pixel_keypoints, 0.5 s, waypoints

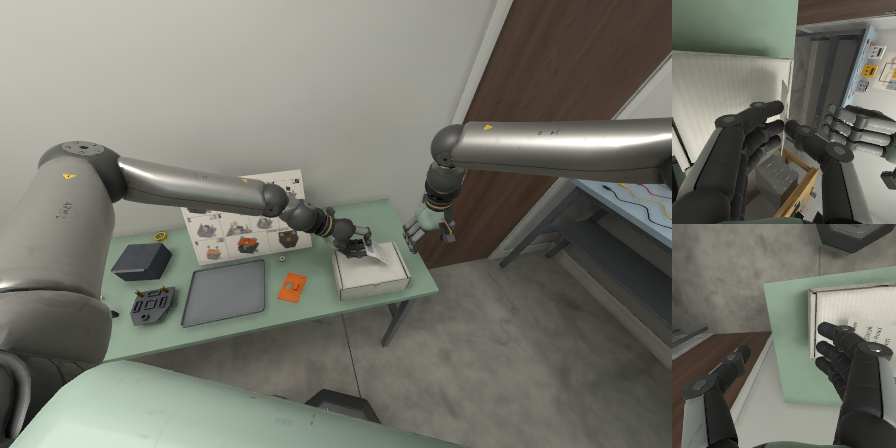R 267 46 654, 13 65 75, -98 21 -1, 76, tips 0 -48 145, 23 46 147, 0 46 146, -23 46 147. L 87 61 669, 73 35 58, 66 -59 -47, 0, tips 0 10 144, 23 -10 147, 0 -6 145, -23 -10 147. Base. Camera 721, 0 -68 -74

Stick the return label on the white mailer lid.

R574489556583524549556532549t500500500i500500499m500500500r500500500 L497526549t500499500i500500500m500502499r500499500 B500500500
